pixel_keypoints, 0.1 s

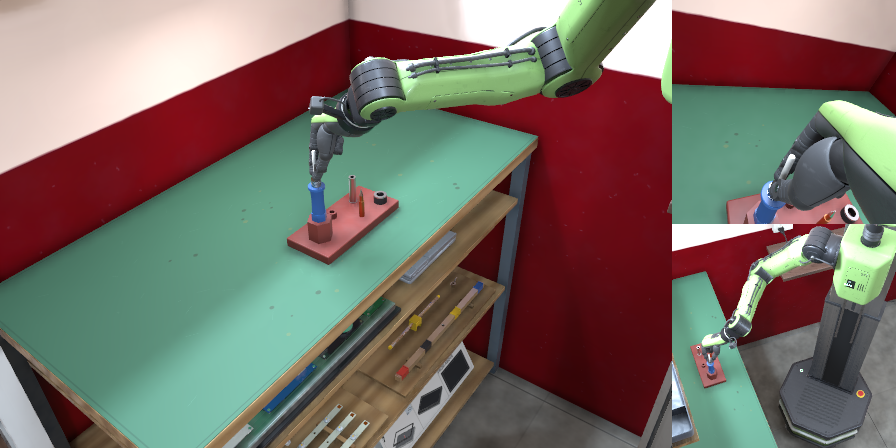R -33 -90 1030, -25 82 52, -27 -57 77, 0, tips 15 39 125, 16 55 126, 6 45 64, -10 43 56. Base. Camera 680, -5 -81 -58

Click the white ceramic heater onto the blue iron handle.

R497318497481420497478411498t501509497i501490497m500500499r500500500 B500500500
